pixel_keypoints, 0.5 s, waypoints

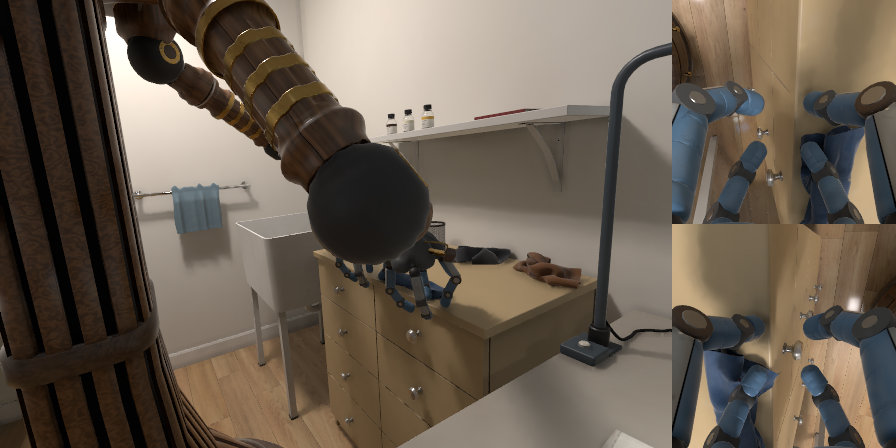R 210 181 782, 31 91 26, -92 22 32, 57, tips 0 -38 179, 38 0 178, 0 39 179, -39 0 179. L 92 149 996, 27 91 33, 23 -39 89, 58, tips 0 38 179, 38 0 179, 0 -39 179, -40 -1 180. Base. Camera 494, -7 -98 -18

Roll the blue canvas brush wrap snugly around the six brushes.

R578550497610615493573623496t500500500i501500501m500500500r505498500 L520522502531566499528584507t500500500i500500500m500500500r504503500 B500500500
